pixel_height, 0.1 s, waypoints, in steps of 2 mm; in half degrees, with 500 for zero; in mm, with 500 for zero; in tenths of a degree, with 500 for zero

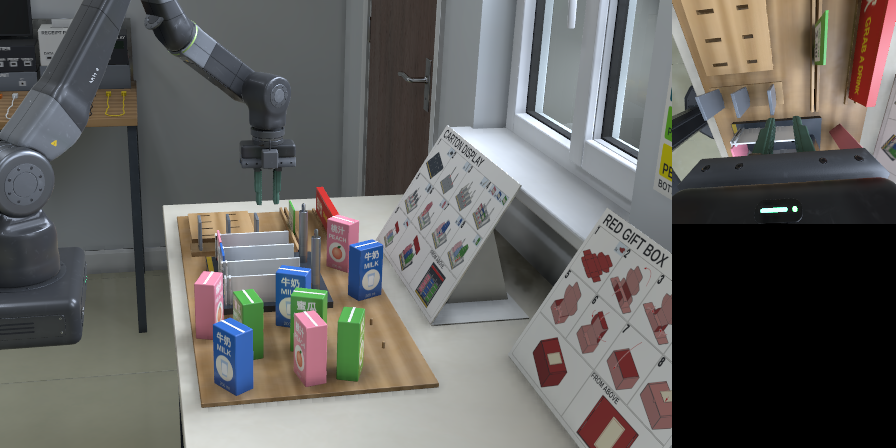R -129 644 1865, 0 100 -1, 98 1 20, 25. Base. Camera 1575, 1 35 94, 100 -2 0

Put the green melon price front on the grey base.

R288191455501501500500 B500500500
